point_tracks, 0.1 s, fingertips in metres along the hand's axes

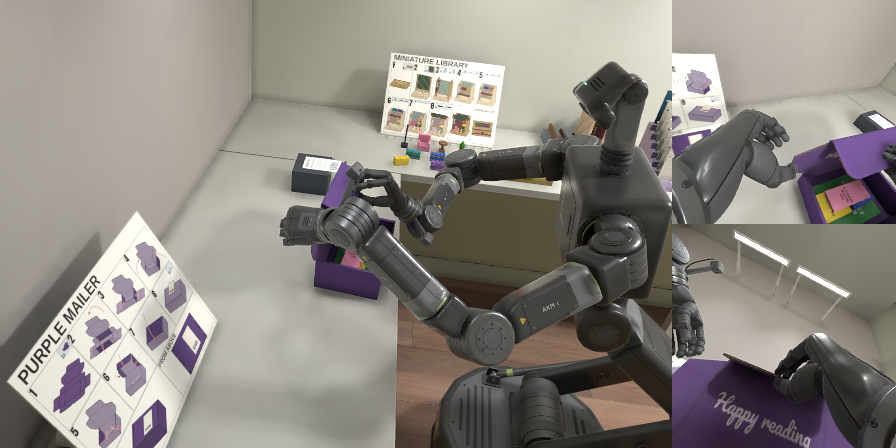R 44 -79 1323, -98 2 -18, 9 -82 -56, 0, tips 16 37 124, 21 52 125, 4 54 125, -13 54 123, -28 52 110. L -52 6 1161, 9 21 97, 97 20 -14, 35, tips 15 -22 124, 21 -72 125, 4 -72 125, -12 -72 122, -28 -74 109. Base. Camera 1658, 9 -83 -56
0: (402.7, 189.0, 1.344)
1: (353.2, 193.1, 1.329)
2: (354.1, 185.6, 1.317)
3 thumb: (0.016, 0.037, 0.124)
4 index: (0.021, 0.052, 0.125)
5 middle: (0.004, 0.054, 0.125)
6 ring: (-0.013, 0.054, 0.123)
7 little: (-0.028, 0.052, 0.110)
10: (301.2, 212.5, 1.044)
11: (322.8, 228.5, 1.157)
12: (297.3, 223.3, 1.165)
13 thumb: (0.015, -0.022, 0.124)
14 index: (0.021, -0.072, 0.125)
15 middle: (0.004, -0.072, 0.125)
16 ring: (-0.012, -0.072, 0.122)
17 little: (-0.028, -0.074, 0.109)
base: (0.000, 0.000, 0.000)

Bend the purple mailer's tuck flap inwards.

0: (400.8, 192.9, 1.350)
1: (351.5, 195.6, 1.332)
2: (352.7, 188.4, 1.321)
3 thumb: (0.017, 0.049, 0.120)
4 index: (0.020, 0.048, 0.124)
5 middle: (0.004, 0.051, 0.124)
6 ring: (-0.012, 0.049, 0.121)
7 little: (-0.028, 0.050, 0.109)
10: (301.0, 212.6, 1.044)
11: (322.7, 228.6, 1.157)
12: (297.2, 223.3, 1.165)
13 thumb: (0.015, -0.023, 0.124)
